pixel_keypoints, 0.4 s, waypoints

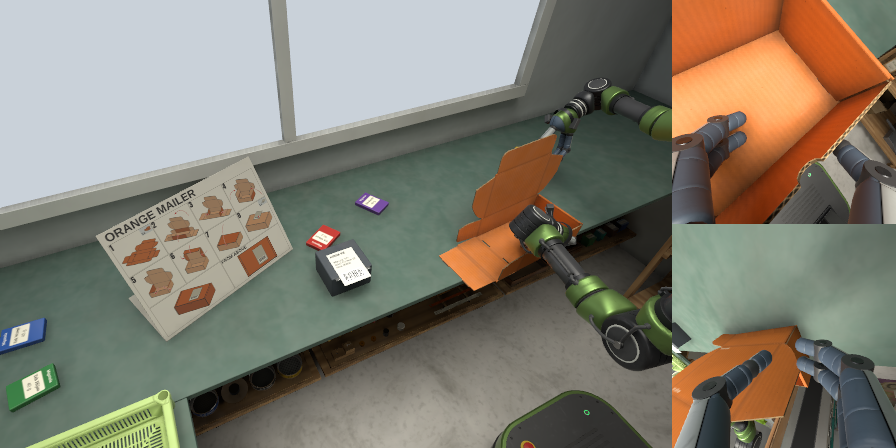R 672 -212 1282, -31 90 31, 90 18 40, 26, tips 0 -22 146, 12 21 147, -12 21 147. L 615 55 1189, 29 23 93, 95 4 -31, 82, tips 0 50 145, 12 -49 147, -12 -48 145. Base. Camera 1685, 0 -73 -68

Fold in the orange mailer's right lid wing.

R725351495701403487714411489t500500500i500500500m500500500 L712518506723532505688531504t500499500i500500500m500500502 B500500500
